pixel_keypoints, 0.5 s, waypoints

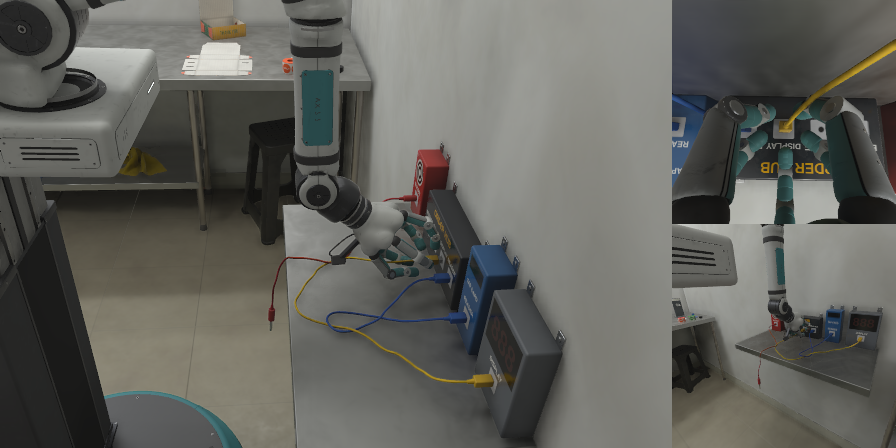R 155 61 1098, 75 51 43, 46 -86 21, 45, tips 0 -28 147, 29 -10 147, 16 23 147, -19 29 147, -27 -9 147. Camera 1511, 4 -83 -55

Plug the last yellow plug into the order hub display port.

R535498501574566502586529500t500506500i494503500m497496500r505490499l506502500
